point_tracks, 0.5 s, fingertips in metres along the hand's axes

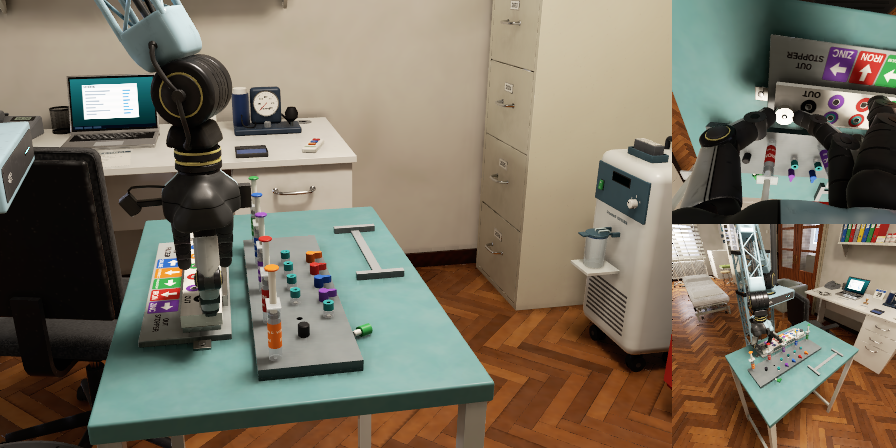R -175 94 939, 1 94 34, -23 -33 92, 22, tips 0 -23 175, 30 112 167, 0 22 177, -30 111 168. Camera 466, -1 -94 -34
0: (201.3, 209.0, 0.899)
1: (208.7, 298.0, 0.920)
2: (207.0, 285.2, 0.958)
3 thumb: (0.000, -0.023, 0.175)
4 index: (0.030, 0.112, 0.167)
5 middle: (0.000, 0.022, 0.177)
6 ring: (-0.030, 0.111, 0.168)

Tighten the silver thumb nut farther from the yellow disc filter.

0: (201.3, 208.8, 0.899)
1: (206.9, 298.4, 0.919)
2: (209.9, 284.7, 0.960)
3 thumb: (0.000, -0.024, 0.175)
4 index: (0.030, 0.113, 0.166)
